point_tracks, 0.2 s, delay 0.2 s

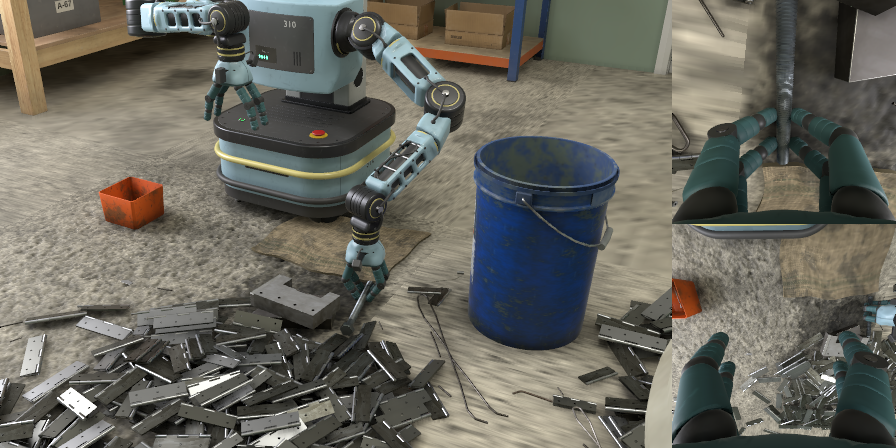R -227 -241 1652, 0 89 46, 87 22 -44, 112, tips 19 -66 131, 19 66 131, -19 66 131, -19 -66 131. L 66 152 1652, 1 89 46, -96 -12 25, 12, tips 19 14 131, 19 -14 131, -19 -15 131, -19 13 131. Camera 909, 0 -89 -46
0: (231.1, 63.9, 1.597)
1: (211.4, 111.7, 1.681)
2: (258.7, 121.0, 1.624)
3: (0.019, -0.066, 0.131)
4: (0.019, 0.066, 0.131)
5: (-0.019, 0.066, 0.131)
6: (-0.019, -0.066, 0.131)
10: (364.8, 243.7, 1.597)
11: (357.5, 289.1, 1.656)
12: (371.1, 291.1, 1.648)
13: (0.019, 0.014, 0.131)
14: (0.019, -0.014, 0.131)
15: (-0.019, -0.015, 0.131)
16: (-0.019, 0.013, 0.131)

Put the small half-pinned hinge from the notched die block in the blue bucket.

10: (364.8, 243.6, 1.597)
11: (349.4, 287.9, 1.661)
12: (379.4, 292.2, 1.644)
13: (0.019, 0.036, 0.131)
14: (0.019, -0.037, 0.131)
15: (-0.019, -0.037, 0.131)
16: (-0.019, 0.037, 0.131)
